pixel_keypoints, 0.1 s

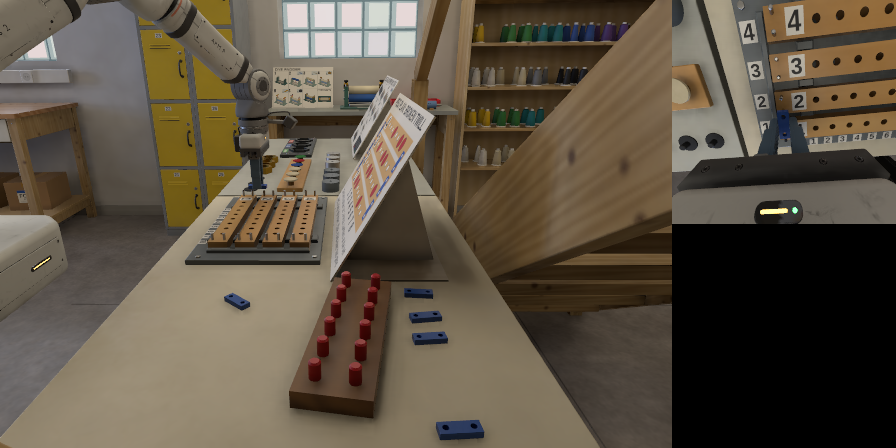R -187 -99 1092, 1 94 35, -4 35 -93, 15. Camera 348, -1 -94 -35

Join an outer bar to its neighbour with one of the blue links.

R418365502423438495421442508
